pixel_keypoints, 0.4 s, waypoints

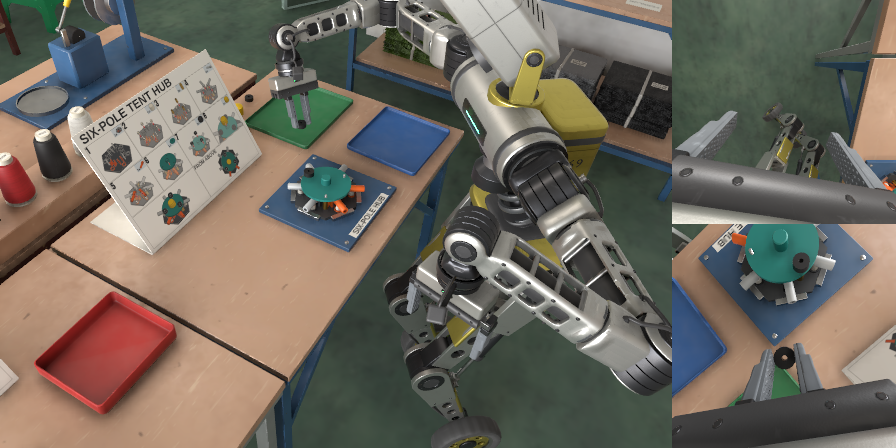R -88 -260 1486, 17 89 41, -86 34 -38, 25. L 169 160 913, -4 70 71, -73 -50 46, 110. Base. Camera 997, 4 -70 -71

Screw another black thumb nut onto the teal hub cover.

R456310449476372461473379463 L621579500 B500500500
